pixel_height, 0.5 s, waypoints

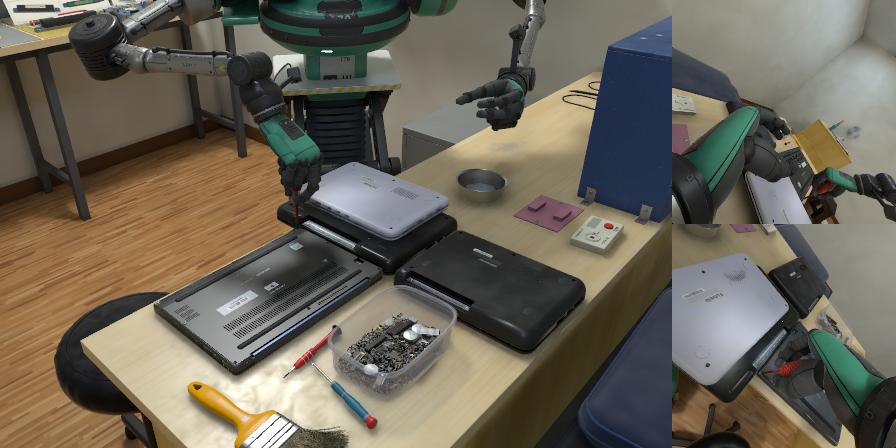R -80 491 933, -15 99 2, 83 14 -54, 9, tips 16 33 124, 24 58 125, 5 56 125, -10 43 56, -22 42 51. L 239 377 1041, -89 2 -46, -46 3 89, 42, tips 15 -18 124, 23 -75 126, 6 -75 125, -10 -40 66, -21 -39 60. Base. Camera 584, -1 51 86, 100 2 0

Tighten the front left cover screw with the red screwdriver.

R296192090500502500491t501517494i499493497m500494497r500500500l500500500 L473103207500500500501t500500500i500500500m500500500r500500500l500500500
